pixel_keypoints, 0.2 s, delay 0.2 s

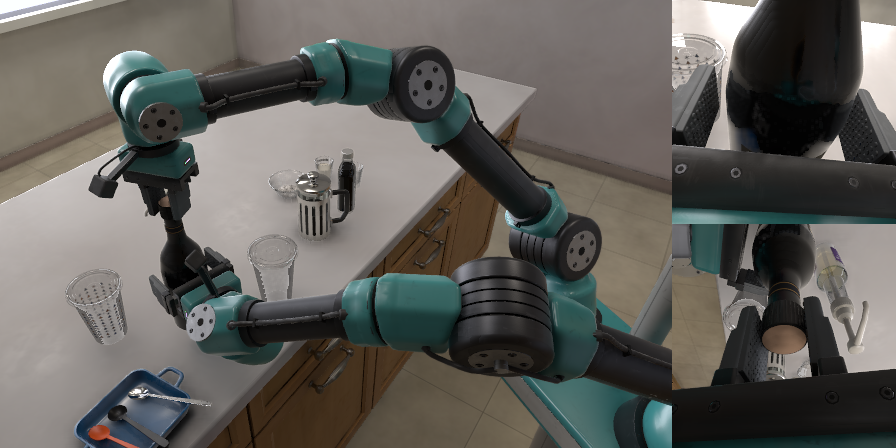R -257 -29 802, 0 79 62, -96 -17 22, 31. L -258 83 889, -69 -44 57, 72 -42 55, 94. Camera 783, 1 -79 -61

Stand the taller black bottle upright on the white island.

R317364497339469502328466493 L390627500367556487331586513
